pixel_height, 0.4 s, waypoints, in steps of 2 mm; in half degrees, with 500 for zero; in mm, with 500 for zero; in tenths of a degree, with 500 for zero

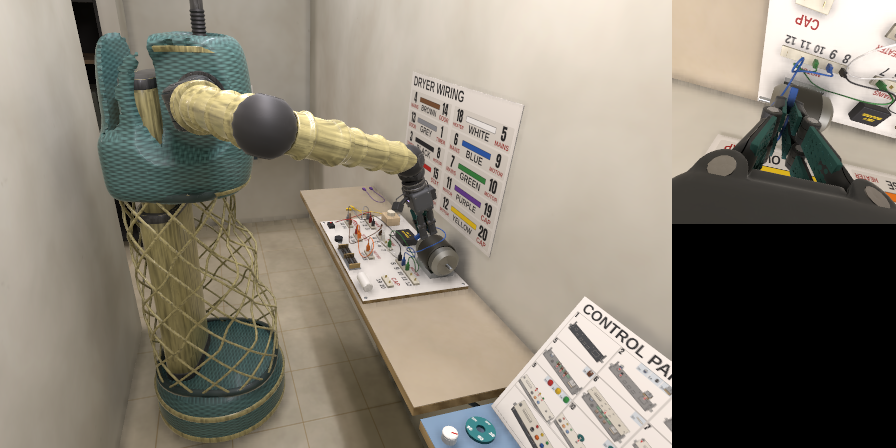R 283 556 1096, 36 93 9, -25 0 97, 7. Base. Camera 1589, 2 45 90, 100 -3 0

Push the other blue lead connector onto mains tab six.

R421196542506499480499 B500500500
